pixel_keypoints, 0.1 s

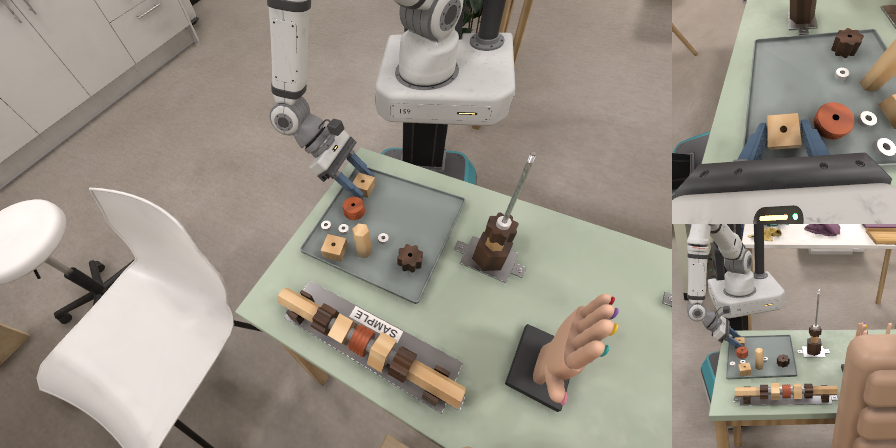R 62 -94 829, 72 63 31, -48 76 -44, 48. Camera 656, -14 -56 -82

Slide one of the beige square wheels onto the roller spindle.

R488385500528432490523445511
